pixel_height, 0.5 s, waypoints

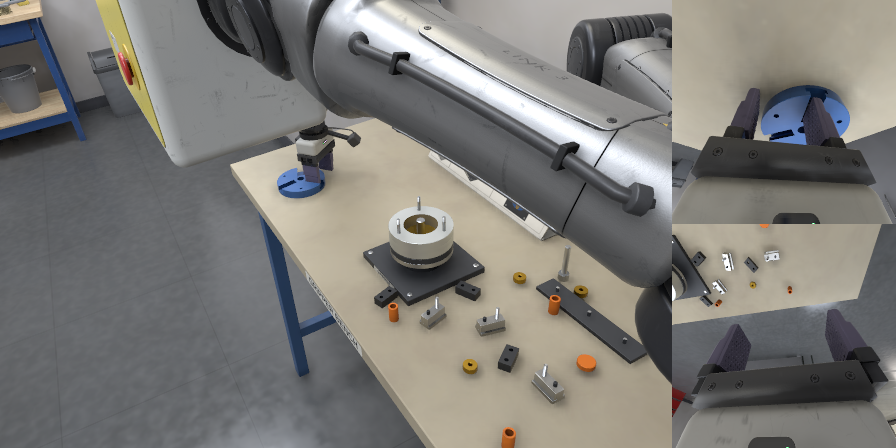R 230 359 474, 0 100 0, 46 0 -89, 94. L -117 671 1184, -1 100 0, -48 0 -88, 56. Base. Camera 698, -7 58 82, 99 11 0

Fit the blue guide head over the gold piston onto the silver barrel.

L319173019 B500500500
